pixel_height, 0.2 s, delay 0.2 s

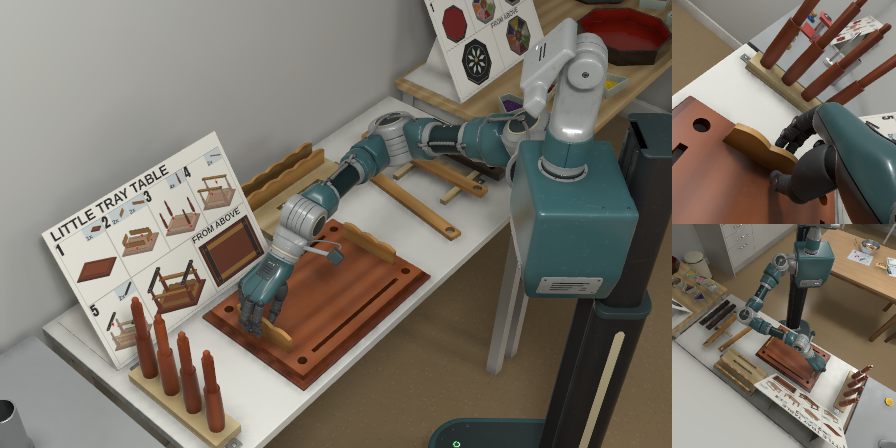R -130 1255 1125, -10 99 -11, -64 -15 -75, 26, tips 12 27 124, 21 69 126, 4 67 125, -10 40 66, -21 39 60. Base. Camera 1308, 0 66 75, 100 -1 0

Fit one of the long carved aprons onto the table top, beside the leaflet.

R263310087500502500498t503500501i503498499m502499500r500500500l500500500 B500500500
